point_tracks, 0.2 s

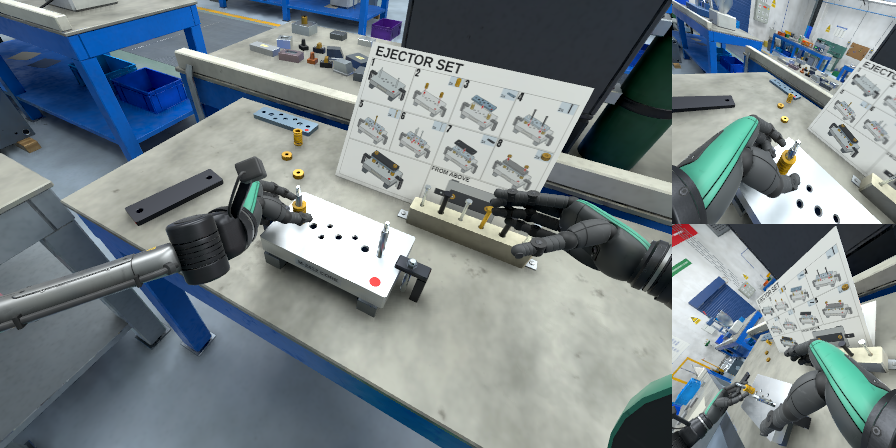R 234 -4 411, -97 -3 24, 21 -61 76, 96, tips 15 -12 123, 21 106 124, 4 106 125, -13 107 122, -28 104 102. L -69 -31 541, 67 10 73, 52 64 -57, 29, tips 15 -16 125, 15 -77 125, 7 -43 74, -10 -40 65, -21 -39 59. Base. Head -15 39. Camera 479, 4 -68 -73
0: (617.5, 222.5, 0.382)
1: (521.3, 249.4, 0.366)
2: (501.4, 196.2, 0.455)
3: (0.015, -0.012, 0.123)
4: (0.021, 0.106, 0.124)
5: (0.004, 0.106, 0.125)
6: (-0.013, 0.107, 0.122)
7: (-0.028, 0.104, 0.102)
10: (233.2, 193.7, 0.452)
11: (302.2, 214.0, 0.527)
12: (289.5, 197.0, 0.555)
13: (0.015, -0.016, 0.125)
14: (0.015, -0.077, 0.125)
15: (0.007, -0.043, 0.074)
16: (-0.010, -0.040, 0.065)
17: (-0.021, -0.039, 0.059)
base: (0.000, 0.000, 0.000)
head: (-0.261, 0.682)

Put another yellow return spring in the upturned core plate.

0: (617.6, 222.5, 0.382)
1: (521.4, 249.4, 0.366)
2: (501.5, 196.1, 0.455)
10: (228.5, 176.0, 0.429)
11: (301.4, 199.8, 0.503)
12: (288.2, 182.9, 0.531)
16: (-0.010, -0.041, 0.066)
17: (-0.022, -0.039, 0.059)
head: (-0.261, 0.680)
